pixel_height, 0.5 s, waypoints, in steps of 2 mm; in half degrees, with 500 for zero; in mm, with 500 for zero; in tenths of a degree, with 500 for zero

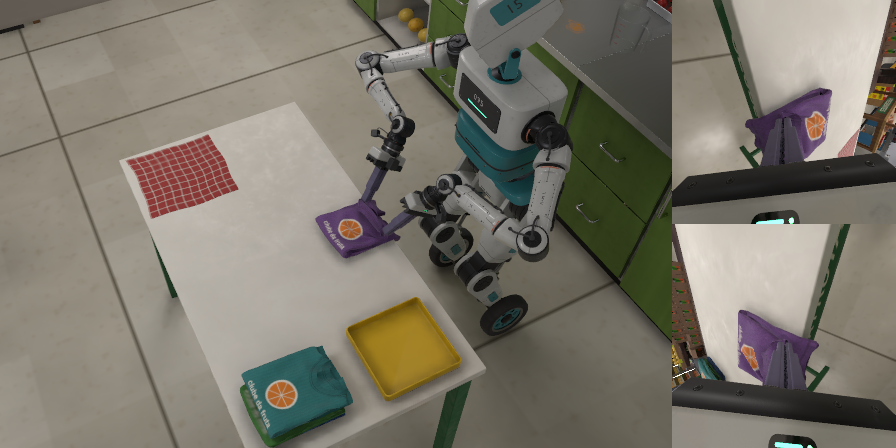R 90 1719 1538, -43 76 -49, 70 63 35, 2. L 153 1719 1400, -66 75 -6, -69 -63 -35, 3. Base. Camera 2557, 0 77 64, 100 1 0

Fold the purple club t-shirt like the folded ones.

R367196417506500488524 L389229417506500488523 B500500500
